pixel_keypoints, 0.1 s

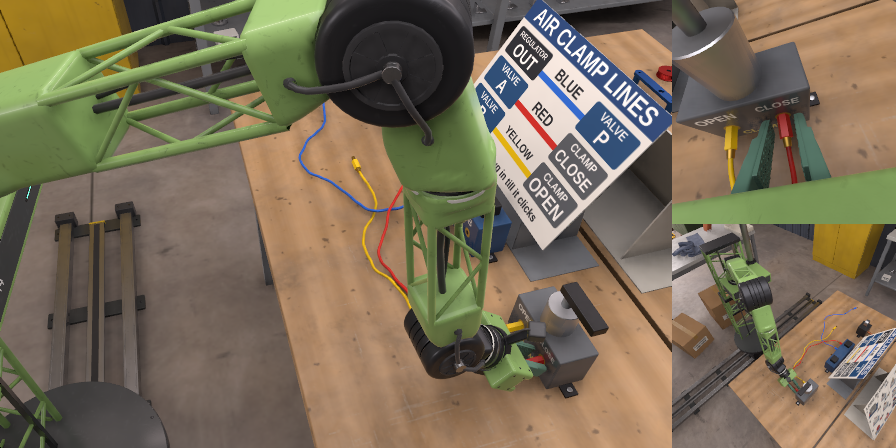R 328 225 948, 74 29 61, 26 71 -66, 26. Base. Camera 886, 0 -68 -73

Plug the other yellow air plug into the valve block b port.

R651679489 B500500500
